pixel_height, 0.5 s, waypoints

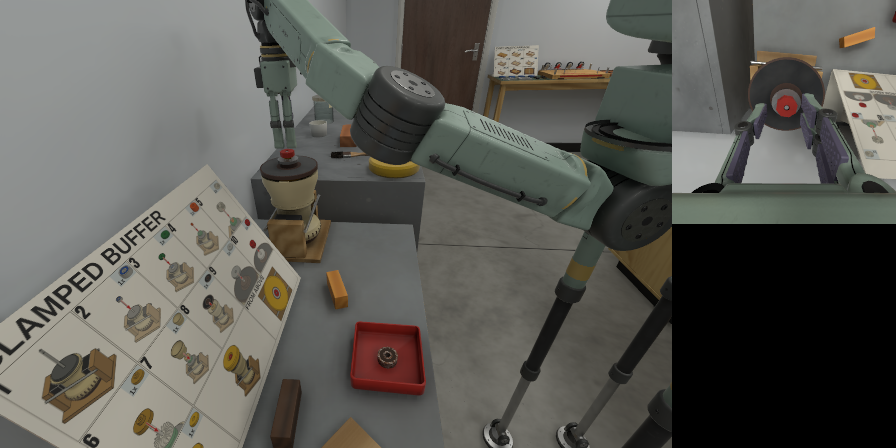R -113 197 694, 0 100 0, -5 0 -100, 44. Camera 470, -2 52 85, 100 4 0

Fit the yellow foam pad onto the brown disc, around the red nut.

R318126275500485500463
